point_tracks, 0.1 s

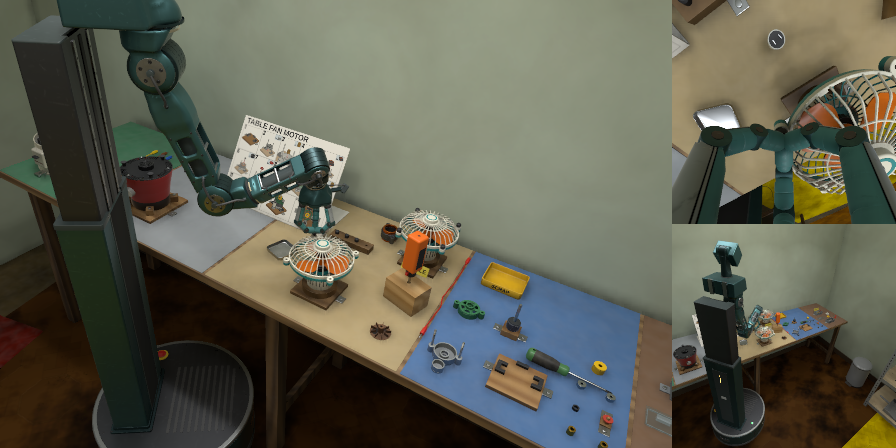R -60 23 1406, -4 89 45, -3 45 -89, 0, tips 0 -7 137, 7 4 137, -7 4 137. Base. Camera 1747, 7 -82 -56
0: (314.6, 192.2, 1.352)
1: (314.0, 229.5, 1.415)
2: (313.6, 232.8, 1.397)
3: (0.000, -0.007, 0.137)
4: (0.007, 0.004, 0.137)
5: (-0.007, 0.004, 0.137)
base: (0.000, 0.000, 0.000)

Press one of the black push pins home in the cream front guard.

0: (314.4, 195.4, 1.357)
1: (313.8, 232.5, 1.420)
2: (313.3, 235.8, 1.402)
3: (0.000, -0.002, 0.134)
4: (0.001, 0.001, 0.133)
5: (-0.001, 0.001, 0.133)
